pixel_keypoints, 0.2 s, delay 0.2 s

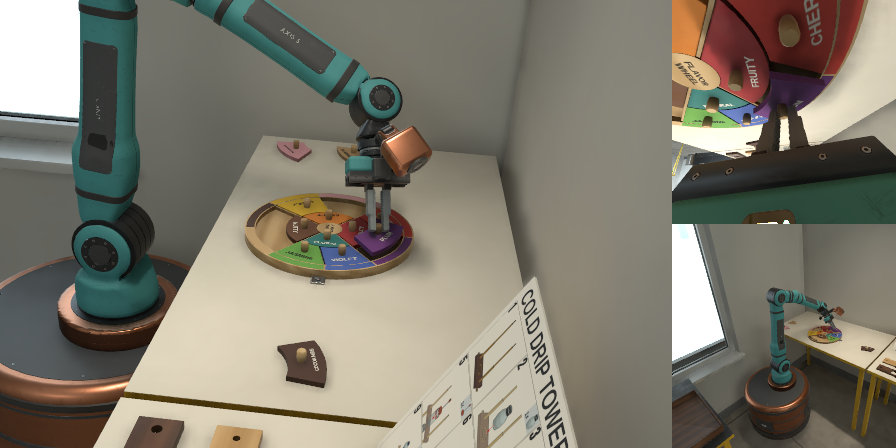R 76 3 1418, 2 99 -14, 99 0 17, 13. Base. Camera 687, 6 -89 -45

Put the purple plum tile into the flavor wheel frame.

R540406501535503502547503500 B500500500
